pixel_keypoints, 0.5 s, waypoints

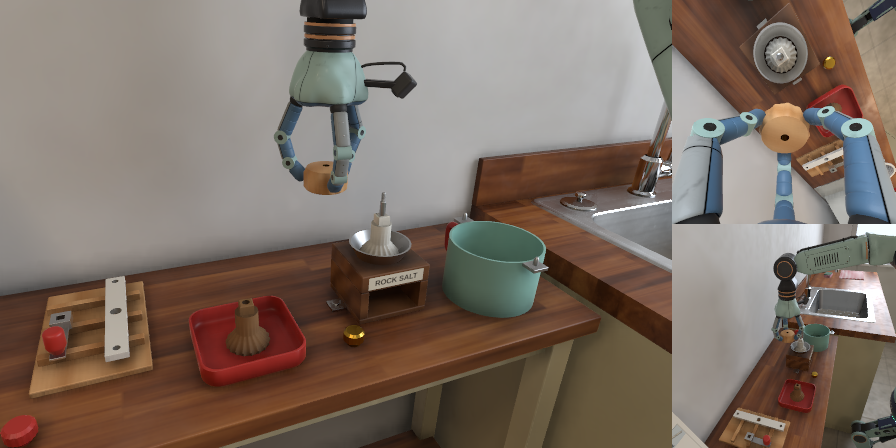R -13 -66 614, -3 91 42, -66 29 -69, 49, tips 0 -32 146, 29 16 146, -28 17 146. Base. Camera 381, 3 -91 -42

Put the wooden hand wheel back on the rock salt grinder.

R547232461556382448522389483t500516494i479488491m519488492
